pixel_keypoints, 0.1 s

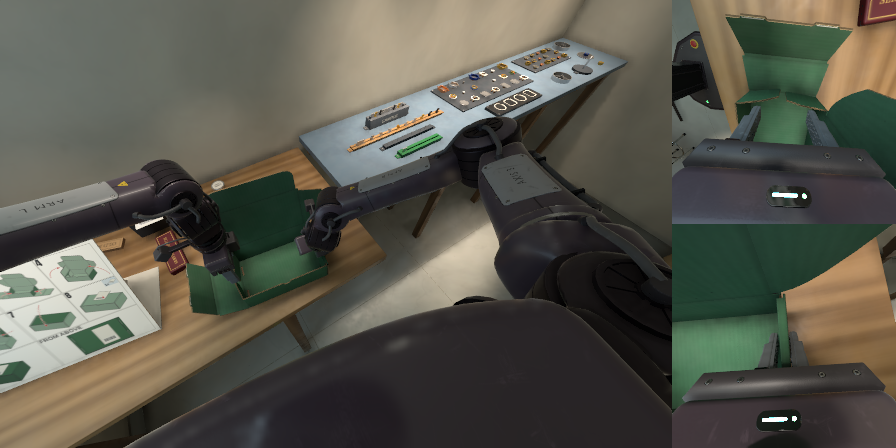R -69 57 764, -19 16 97, 91 -34 24, 15. L -264 105 633, -1 57 82, -42 -75 52, 65. Base. Camera 695, 0 -56 -83

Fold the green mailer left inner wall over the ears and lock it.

R481522499473529501480526497 L360523428381537444380581450 B500500500
